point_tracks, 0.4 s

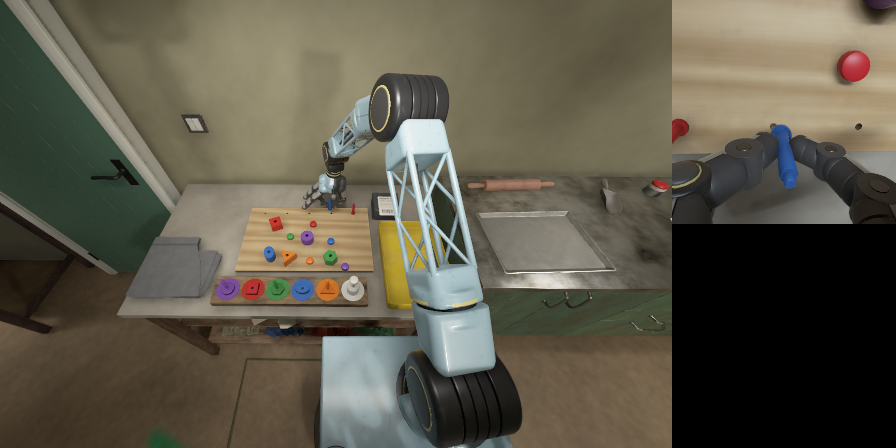R -27 -90 1130, -10 62 78, -100 -7 -7, 5, tips 0 -16 175, 30 111 168, 0 13 177, -30 111 168. Base. Camera 924, 0 -62 -78
0: (331.2, 183.2, 1.037)
1: (331.8, 203.2, 1.131)
2: (326.2, 202.8, 1.129)
3: (0.000, -0.016, 0.175)
4: (0.030, 0.111, 0.168)
5: (0.000, 0.013, 0.177)
6: (-0.030, 0.111, 0.168)
base: (0.000, 0.000, 0.000)

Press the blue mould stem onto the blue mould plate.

0: (324.9, 191.0, 0.950)
1: (325.5, 212.0, 1.044)
2: (320.7, 211.7, 1.043)
3: (0.000, 0.005, 0.165)
4: (0.030, 0.099, 0.174)
5: (0.000, -0.018, 0.160)
6: (-0.030, 0.100, 0.174)
